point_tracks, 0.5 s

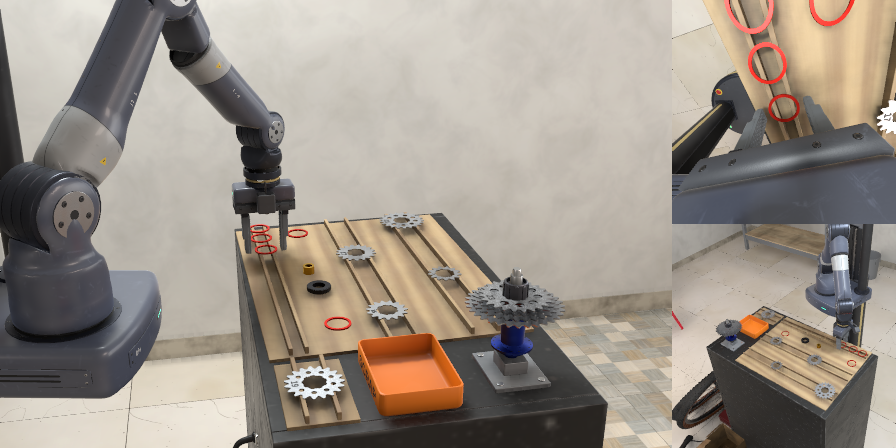R -133 39 1555, 1 94 35, 98 -9 20, 55. Base. Camera 624, -1 -93 -36
0: (261.9, 183.0, 1.512)
1: (244.7, 245.4, 1.547)
2: (284.4, 241.7, 1.562)
base: (0.000, 0.000, 0.000)

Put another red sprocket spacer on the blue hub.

0: (261.9, 182.9, 1.512)
1: (251.0, 244.7, 1.550)
2: (278.2, 242.2, 1.560)
